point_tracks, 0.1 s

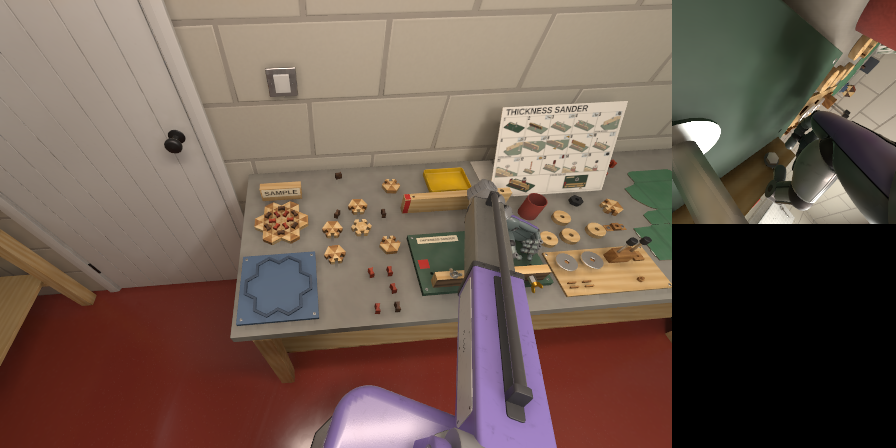R 545 107 888, 9 91 -42, 92 9 39, 11, tips 18 26 105, 17 69 105, 6 36 87, -8 31 78, -18 32 70. Base. Camera 826, 0 -60 -80
0: (511.8, 222.4, 0.938)
1: (521.6, 260.1, 0.882)
2: (529.0, 260.6, 0.894)
3: (0.018, 0.026, 0.105)
4: (0.017, 0.069, 0.105)
5: (0.006, 0.036, 0.087)
6: (-0.008, 0.031, 0.078)
7: (-0.018, 0.032, 0.070)
base: (0.000, 0.000, 0.000)

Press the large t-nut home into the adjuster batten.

0: (511.7, 221.7, 0.938)
1: (521.7, 259.4, 0.882)
2: (529.0, 259.9, 0.894)
4: (0.018, 0.069, 0.106)
6: (-0.009, 0.032, 0.078)
7: (-0.018, 0.033, 0.070)
